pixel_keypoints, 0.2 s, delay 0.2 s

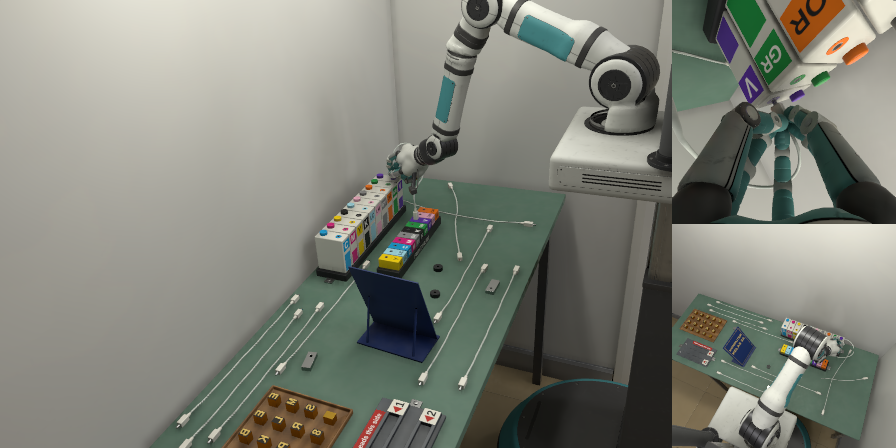R 184 -168 1983, -43 19 88, -43 -90 -2, 3, tips 0 -7 141, 12 -3 150, 8 8 145, -8 7 145, -11 -3 151. Base. Camera 1775, -10 -87 -48

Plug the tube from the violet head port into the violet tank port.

R580405501559424501557418501t500502499i471509483m488487489r512487489l530509482 B500500500
